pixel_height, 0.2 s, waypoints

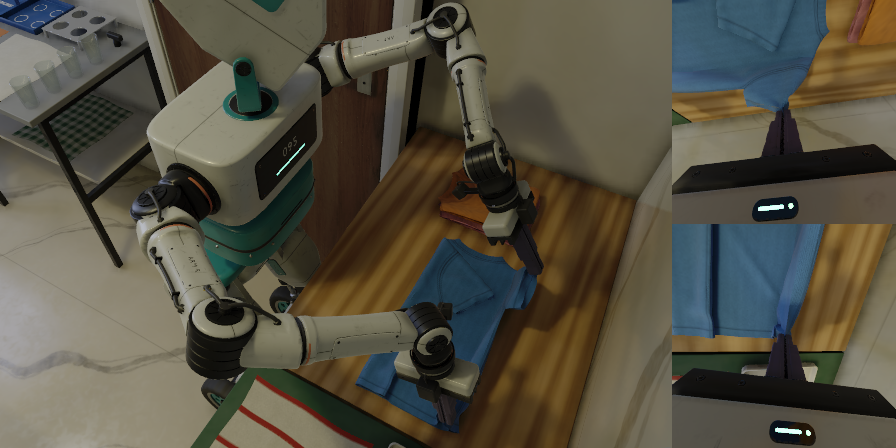R 194 960 359, 25 96 -14, 84 -29 -47, 2. L 386 866 617, 50 82 -28, 49 0 87, 2. Base. Camera 1013, 0 77 64, 100 1 0

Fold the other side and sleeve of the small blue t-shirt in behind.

R448415051501500501498 L540269144500500500503 B500500500
